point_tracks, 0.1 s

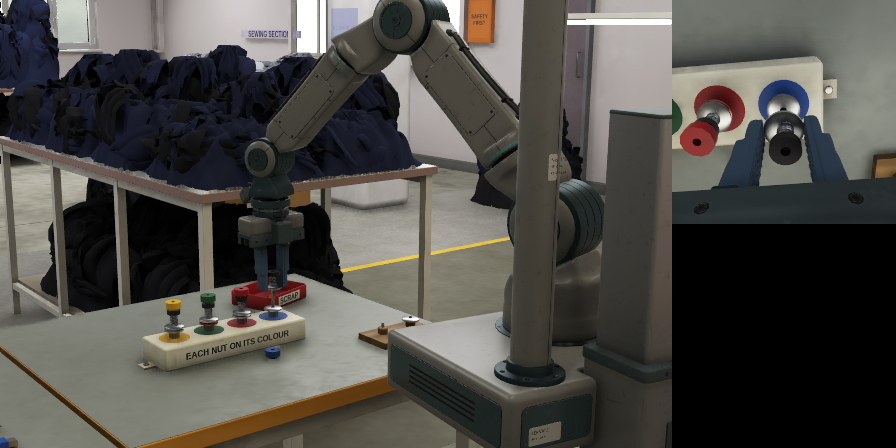R -113 102 1695, 1 98 21, 79 -13 60, 30. Base. Camera 1373, 0 -98 -21
0: (270.3, 214.4, 1.670)
1: (260.0, 282.7, 1.680)
2: (283.4, 278.0, 1.710)
base: (0.000, 0.000, 0.000)

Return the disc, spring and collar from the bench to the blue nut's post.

0: (269.8, 217.2, 1.671)
1: (261.6, 285.0, 1.684)
2: (280.7, 281.2, 1.708)
